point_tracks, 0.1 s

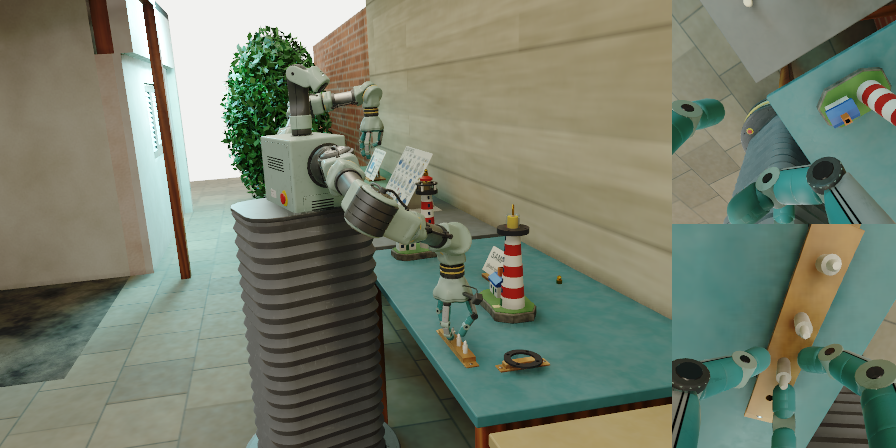R 295 270 1389, 7 97 23, -100 6 5, 25, tips 0 -20 146, 17 10 146, -18 10 147. L 149 -283 2224, 6 97 23, 99 -9 12, 77, tips 0 -27 104, 49 -28 147, -49 -28 146. Base. Camera 643, -7 -97 -23
0: (451.3, 285.5, 1.361)
1: (461.2, 330.1, 1.388)
2: (443.3, 331.0, 1.390)
3: (0.000, -0.020, 0.146)
4: (0.017, 0.010, 0.146)
5: (-0.018, 0.010, 0.147)
10: (370.6, 122.6, 2.196)
11: (383.8, 151.8, 2.230)
12: (360.2, 153.7, 2.218)
13: (0.000, -0.027, 0.104)
14: (0.049, -0.028, 0.147)
15: (-0.049, -0.028, 0.146)
base: (0.000, 0.000, 0.000)

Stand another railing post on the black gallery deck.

0: (451.3, 285.5, 1.361)
1: (460.9, 330.1, 1.388)
2: (443.6, 330.9, 1.390)
3: (0.000, -0.018, 0.146)
4: (0.016, 0.009, 0.146)
5: (-0.016, 0.009, 0.147)
10: (370.6, 122.6, 2.196)
11: (383.7, 151.8, 2.230)
12: (360.2, 153.7, 2.218)
13: (0.000, -0.027, 0.105)
14: (0.049, -0.027, 0.147)
